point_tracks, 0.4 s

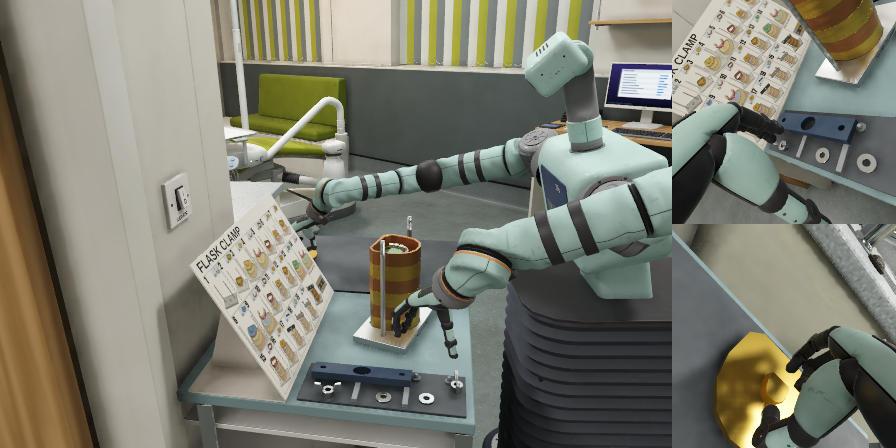R -103 80 1536, 4 94 35, -98 -3 20, 24, tips 13 14 91, 14 64 91, 6 37 62. L 144 186 849, 3 93 35, 71 23 -67, 81, tips 13 10 103, 18 -89 104, 3 -90 105. Base. Camera 1396, -4 -94 -35
0: (296.5, 211.4, 1.494)
1: (306.5, 250.9, 1.532)
2: (291.9, 250.2, 1.541)
3: (0.013, 0.014, 0.091)
4: (0.014, 0.064, 0.091)
5: (0.006, 0.037, 0.062)
10: (427.4, 271.6, 0.806)
11: (452.3, 351.5, 0.816)
12: (400.3, 328.0, 0.882)
13: (0.013, 0.010, 0.103)
14: (0.018, -0.089, 0.104)
15: (0.003, -0.090, 0.105)
base: (0.000, 0.000, 0.000)

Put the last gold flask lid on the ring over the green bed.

0: (296.7, 215.2, 1.498)
1: (306.7, 254.5, 1.536)
2: (292.1, 253.8, 1.545)
4: (0.014, 0.065, 0.091)
5: (0.006, 0.037, 0.063)
10: (427.3, 271.6, 0.806)
11: (452.3, 351.5, 0.816)
12: (400.3, 328.0, 0.882)
